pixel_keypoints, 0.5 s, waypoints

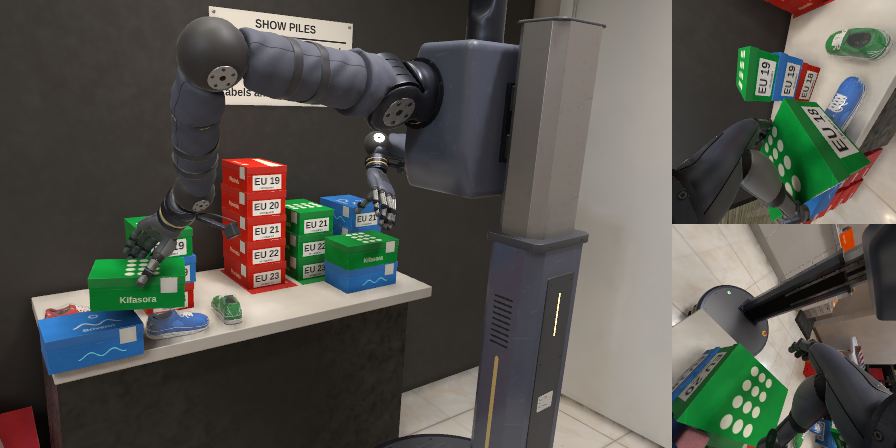R 94 -9 1440, -43 90 8, 50 31 -81, 96, tips 15 -26 115, 21 119 116, 4 119 117, -12 120 113, -28 114 95. L -381 98 1053, -53 84 -7, 34 14 -93, 96, tips 15 17 120, 21 -112 121, 4 -107 125, -12 -106 121, -28 -103 103. Base. Camera 508, 4 -97 -23

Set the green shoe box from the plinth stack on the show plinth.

R553433500t500500500i500500500m500500500l499502498 L396476534355553555371537556t495492502i500511504m500506501r500505501
